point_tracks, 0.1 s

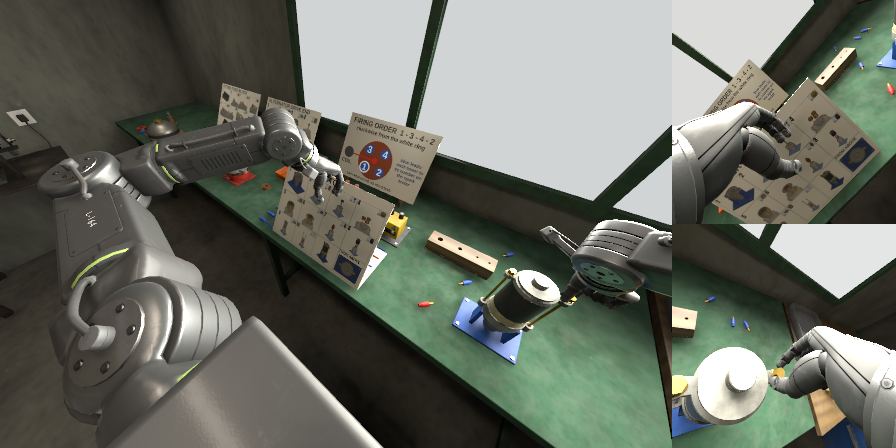R 468 143 444, 0 71 70, 98 -13 13, 6, tips 13 26 104, 15 53 106, 6 37 54, -8 34 48, -18 34 44. L -19 -74 566, 0 71 70, -76 46 -46, 33, tips 12 -16 105, 20 -62 105, 5 -63 106, -8 -34 55, -18 -33 50. Base. Camera 664, 0 -71 -71
0: (626.4, 259.0, 0.360)
1: (565.6, 296.5, 0.442)
2: (576.7, 294.2, 0.446)
3: (0.013, 0.026, 0.104)
4: (0.015, 0.053, 0.106)
5: (0.006, 0.037, 0.054)
6: (-0.008, 0.034, 0.048)
7: (-0.018, 0.034, 0.044)
10: (326.2, 149.0, 0.482)
11: (319.3, 198.1, 0.554)
12: (335.7, 189.8, 0.578)
13: (0.012, -0.016, 0.105)
14: (0.020, -0.062, 0.105)
15: (0.005, -0.063, 0.106)
16: (-0.008, -0.034, 0.055)
17: (-0.018, -0.033, 0.050)
base: (0.000, 0.000, 0.000)

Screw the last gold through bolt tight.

0: (627.7, 259.9, 0.359)
1: (571.0, 301.3, 0.436)
2: (572.9, 291.0, 0.451)
3: (0.013, 0.024, 0.104)
4: (0.015, 0.056, 0.105)
5: (0.006, 0.037, 0.053)
6: (-0.008, 0.035, 0.048)
10: (326.9, 148.9, 0.481)
11: (319.6, 198.1, 0.552)
12: (336.3, 189.7, 0.577)
